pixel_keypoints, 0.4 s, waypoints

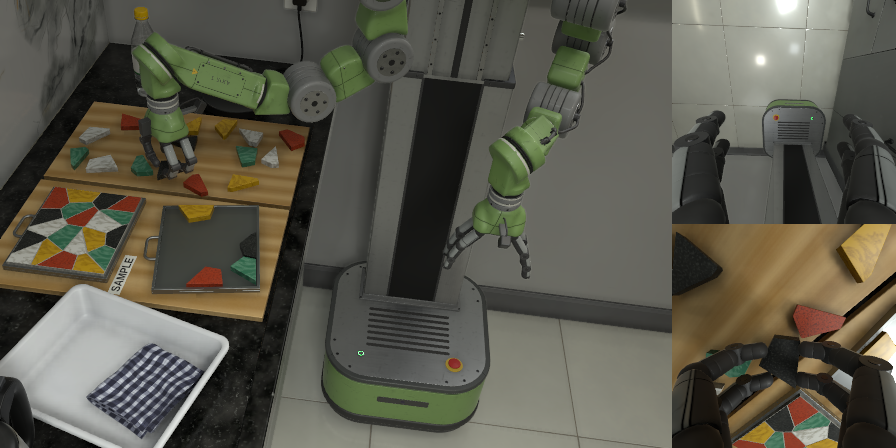R -342 -114 1496, -7 75 66, 65 54 -54, 29, tips 18 -23 131, 18 22 130, -18 20 130, -18 -20 131. L 288 71 1390, -7 75 66, -99 -12 3, 126, tips 18 74 147, 18 -74 147, -18 -74 147, -18 74 147. Base. Camera 978, 7 -75 -66

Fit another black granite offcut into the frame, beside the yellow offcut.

R330382442331450442340464447t500504498i500495498m500495498r500505498 L662484500611548500686562500 B500500500
